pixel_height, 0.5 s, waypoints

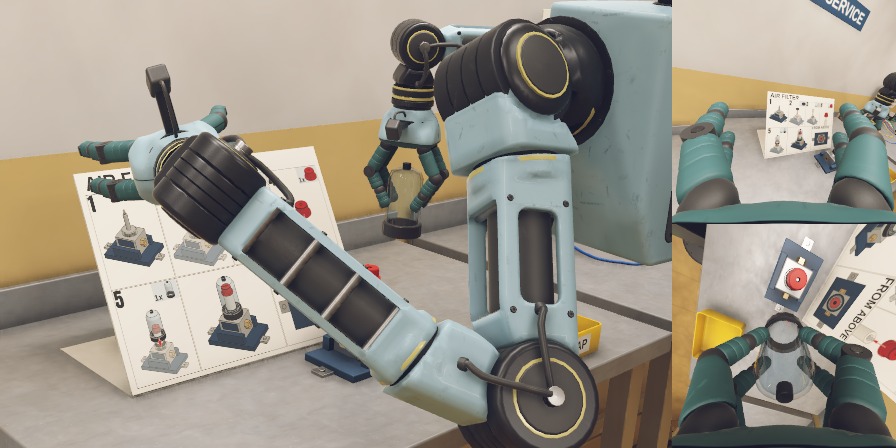R 120 355 1428, 0 100 0, -93 0 36, 30, tips 19 -23 129, 19 23 130, -19 23 130, -19 -23 130. L -160 209 982, -33 7 94, 90 -27 34, 112, tips 19 66 131, 19 -66 131, -19 -66 131, -19 66 131. Base. Camera 585, 2 27 96, 100 -6 0

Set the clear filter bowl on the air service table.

R431259119499605499485t499525489i500458475m500459476r500541476 L160148376500500500500 B500500500
